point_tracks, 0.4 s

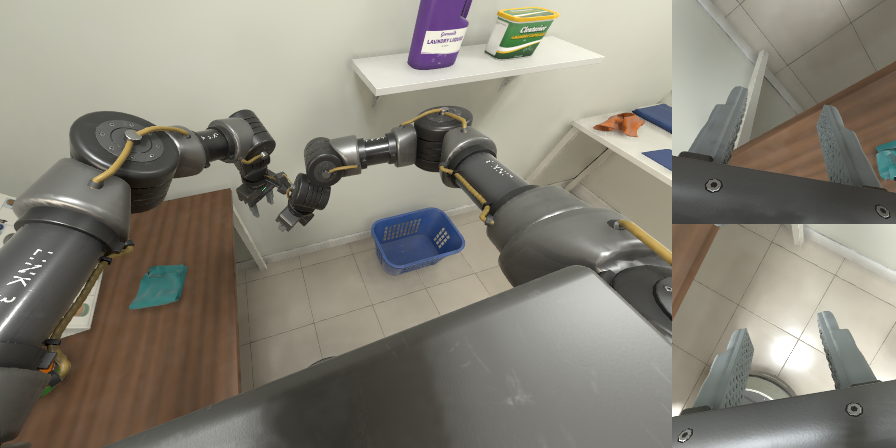R -144 -9 701, -42 30 86, 54 -68 50, 50. L -231 -54 736, -11 53 84, -55 68 -49, 54. Base. Camera 784, 0 -59 -81
0: (298.7, 205.3, 0.598)
1: (279.7, 227.9, 0.683)
2: (294.6, 212.3, 0.718)
10: (255.5, 180.0, 0.635)
11: (253.8, 213.5, 0.718)
12: (270.1, 198.5, 0.754)
base: (0.000, 0.000, 0.000)

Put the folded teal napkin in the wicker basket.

0: (298.8, 205.8, 0.595)
1: (279.8, 228.3, 0.681)
2: (294.7, 212.6, 0.716)
10: (255.5, 180.2, 0.632)
11: (253.8, 213.7, 0.715)
12: (270.2, 198.7, 0.752)
base: (0.037, 0.000, -0.001)
